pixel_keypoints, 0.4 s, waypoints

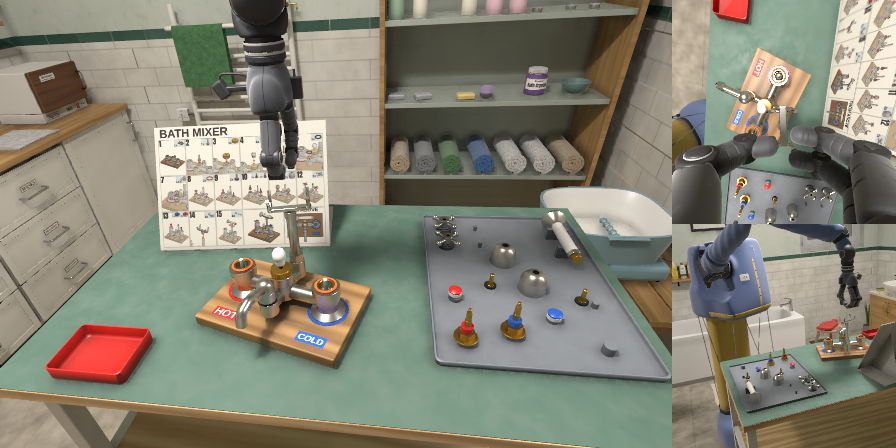R -94 -92 670, 5 84 55, 2 -55 84, 12, tips 0 -18 159, 15 16 160, -15 17 160. Base. Camera 552, -6 -84 -54

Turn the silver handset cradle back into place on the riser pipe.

R435312496445423500445413493t500500500i500500500m500500500 B500500500
